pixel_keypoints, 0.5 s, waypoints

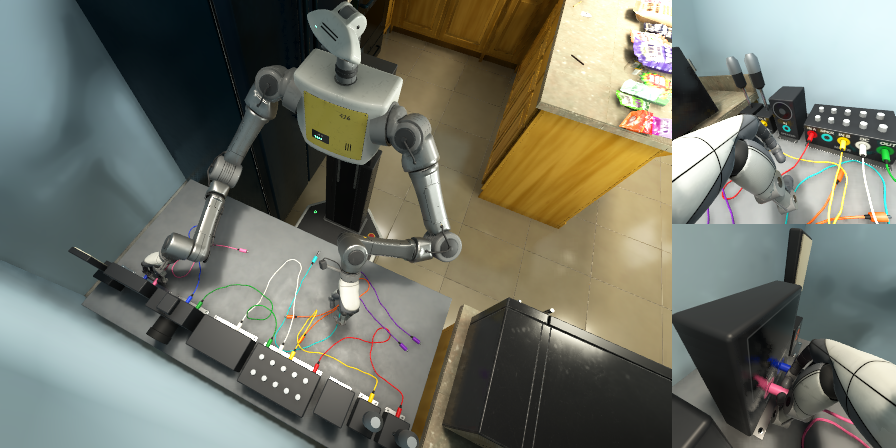R -659 210 1200, -14 80 59, -93 -31 19, 0, tips 18 41 122, 19 64 123, 7 49 67, -11 46 60. L -8 286 1056, -39 54 75, -33 -84 43, 10, tips 17 -32 122, 18 -70 123, 7 -47 80, -11 -43 71. Base. Camera 1229, 4 -47 -88

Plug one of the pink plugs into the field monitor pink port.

R316546501325584500319581502t500495500i500505500m500500500r500501499 L512609500496625498498634502t500499500i500500500m500500499r500500499 B500500501
